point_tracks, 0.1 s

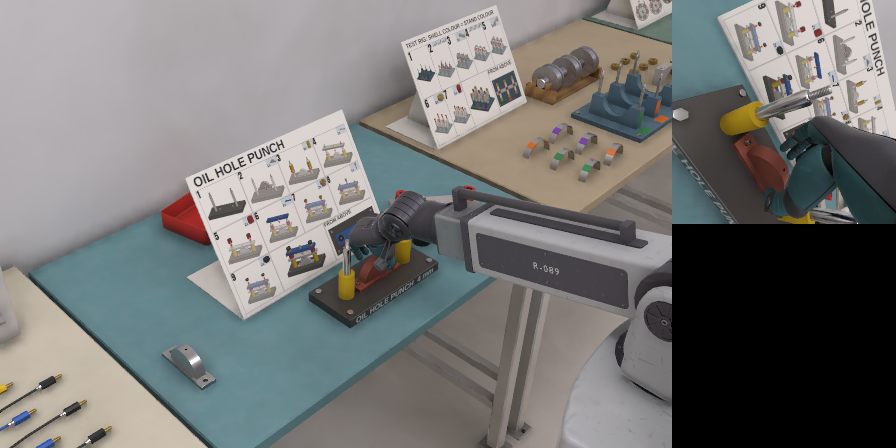R 79 73 1608, 24 57 78, -80 -34 50, 52, tips 15 14 122, 21 83 123, 4 79 123, -12 80 120, -28 84 106. Base. Camera 1858, 0 -82 -57
0: (360.6, 225.1, 1.514)
1: (388.1, 265.1, 1.590)
2: (359.1, 252.2, 1.626)
3: (0.015, 0.014, 0.122)
4: (0.021, 0.083, 0.123)
5: (0.004, 0.079, 0.123)
6: (-0.012, 0.080, 0.120)
7: (-0.028, 0.084, 0.106)
base: (0.000, 0.000, 0.000)

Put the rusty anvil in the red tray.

0: (360.7, 230.3, 1.520)
1: (386.9, 269.4, 1.597)
2: (360.2, 257.5, 1.631)
3: (0.015, 0.015, 0.122)
4: (0.021, 0.080, 0.123)
5: (0.004, 0.074, 0.123)
6: (-0.012, 0.075, 0.120)
7: (-0.028, 0.085, 0.106)
